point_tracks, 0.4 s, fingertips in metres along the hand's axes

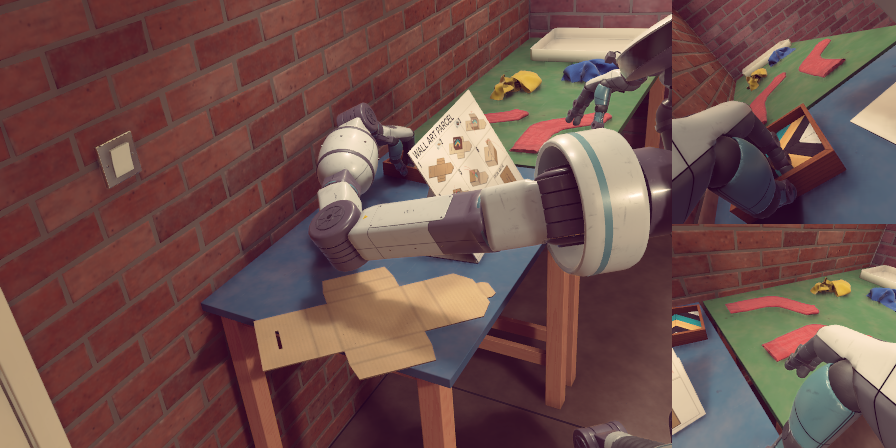R 643 -255 1771, -29 88 38, -9 -42 90, 119, tips 21 -14 152, 30 130 154, 6 130 155. L 197 -160 1937, 26 75 60, -59 62 -51, 3, tips 22 -47 153, 31 -70 155, 6 -71 154. Base. Camera 847, -13 -87 -47
0: (603.7, 80.1, 1.725)
1: (594.9, 132.5, 1.708)
2: (572.4, 116.8, 1.834)
3 thumb: (0.021, -0.014, 0.152)
4 index: (0.030, 0.130, 0.154)
5 middle: (0.006, 0.130, 0.155)
10: (395.8, 131.1, 1.864)
11: (402.5, 168.7, 1.931)
12: (406.8, 164.1, 1.943)
13 thumb: (0.022, -0.047, 0.153)
14 index: (0.031, -0.070, 0.155)
15 middle: (0.006, -0.071, 0.154)
base: (0.000, 0.000, 0.000)

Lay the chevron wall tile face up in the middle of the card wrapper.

0: (603.8, 80.0, 1.725)
1: (594.9, 132.4, 1.708)
2: (572.4, 116.7, 1.833)
10: (391.0, 126.1, 1.846)
11: (399.1, 163.2, 1.916)
12: (402.9, 158.9, 1.926)
13 thumb: (0.026, -0.079, 0.139)
14 index: (0.029, -0.048, 0.145)
15 middle: (0.007, -0.061, 0.150)
